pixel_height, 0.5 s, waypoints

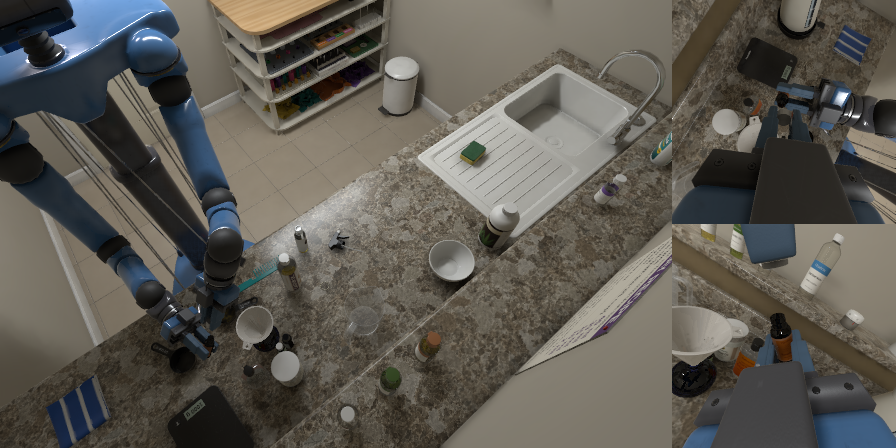R -368 970 218, 77 12 -62, -44 -60 -67, 23. L -339 879 267, -33 81 -48, -83 0 56, 20. Base. Camera 1215, -4 86 52, 100 4 0

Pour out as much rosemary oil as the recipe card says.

R211327148508489520494 L208294260502479499494 B500500500
